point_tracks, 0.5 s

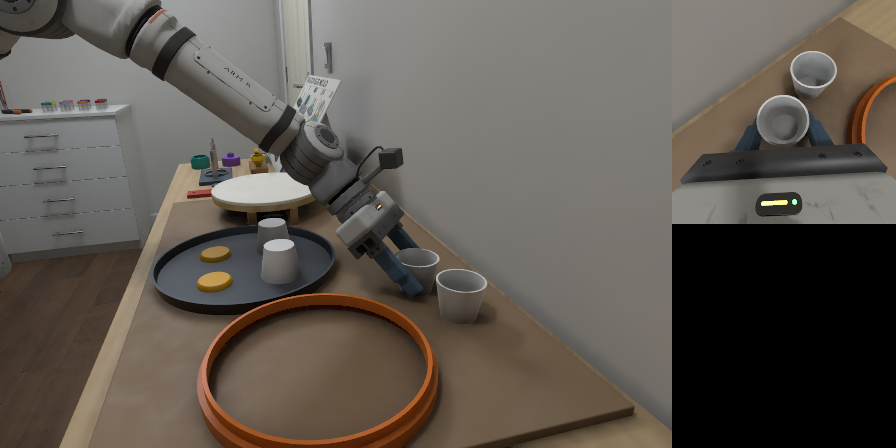R 112 71 593, 65 76 -2, -40 33 -85, 56. Camera 316, -3 -93 -36
0: (359.4, 208.9, 0.595)
1: (422.7, 263.2, 0.626)
2: (409.4, 287.2, 0.561)

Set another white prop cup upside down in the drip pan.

0: (358.7, 173.9, 0.580)
1: (415.9, 237.2, 0.615)
2: (400.2, 257.8, 0.553)
